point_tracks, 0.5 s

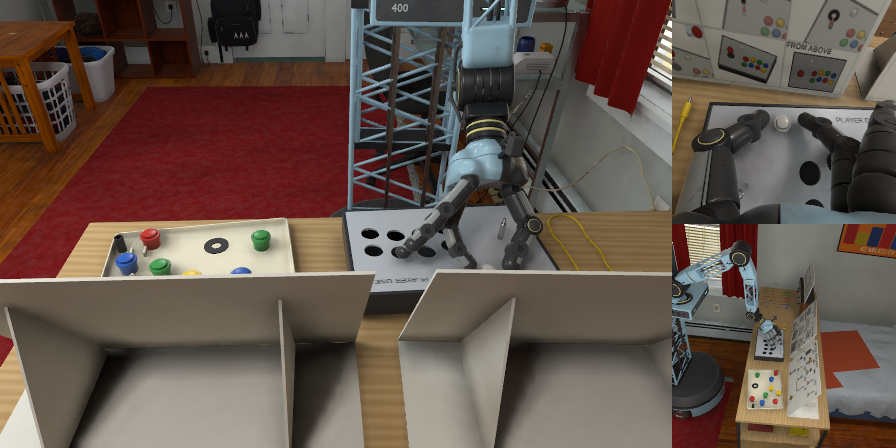R 223 48 717, -5 97 -23, -100 -6 -6, 37, tips 0 -31 176, 30 120 161, 0 29 178, -30 120 161. Camera 537, 0 -81 -59
0: (486.2, 177.9, 0.745)
1: (507.5, 257.4, 0.719)
2: (469.0, 255.1, 0.715)
3: (0.000, -0.031, 0.176)
4: (0.030, 0.120, 0.161)
5: (0.000, 0.029, 0.178)
6: (-0.030, 0.120, 0.161)

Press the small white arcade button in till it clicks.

0: (468.1, 168.8, 0.741)
1: (486.8, 249.2, 0.716)
2: (444.7, 244.4, 0.710)
3: (0.000, -0.034, 0.176)
4: (0.030, 0.125, 0.157)
5: (0.000, 0.032, 0.178)
6: (-0.030, 0.125, 0.157)
